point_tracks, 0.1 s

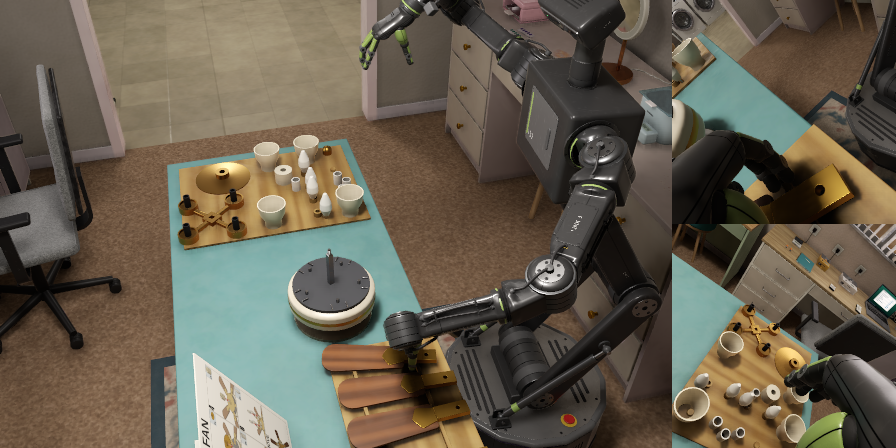R 134 -418 1760, 3 78 63, -99 10 -7, 96, tips 15 -12 123, 21 106 124, 4 106 125, -13 107 122, -28 104 102. L 168 290 1519, 11 77 63, -2 63 -78, 50, tips 15 -15 124, 24 -79 126, 6 -80 125, -10 -40 66, -21 -39 60. Base. Camera 1220, -4 -78 -63
0: (387.4, 16.6, 1.685)
1: (408.8, 59.6, 1.764)
2: (364.5, 63.3, 1.756)
3: (0.015, -0.012, 0.123)
4: (0.021, 0.106, 0.124)
5: (0.004, 0.106, 0.125)
6: (-0.013, 0.107, 0.122)
7: (-0.028, 0.104, 0.102)
10: (408.4, 316.1, 1.444)
11: (411.4, 365.4, 1.492)
12: (409.5, 341.1, 1.546)
13: (0.015, -0.015, 0.124)
14: (0.024, -0.079, 0.126)
15: (0.006, -0.080, 0.125)
16: (-0.010, -0.040, 0.066)
17: (-0.021, -0.039, 0.060)
base: (0.000, 0.000, 0.000)

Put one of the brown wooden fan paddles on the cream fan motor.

0: (387.3, 16.6, 1.685)
1: (408.8, 59.6, 1.764)
2: (364.5, 63.4, 1.756)
10: (408.5, 316.0, 1.443)
11: (411.4, 363.6, 1.495)
12: (409.7, 342.8, 1.542)
13: (0.015, -0.021, 0.124)
14: (0.024, -0.074, 0.126)
15: (0.006, -0.075, 0.125)
16: (-0.010, -0.040, 0.065)
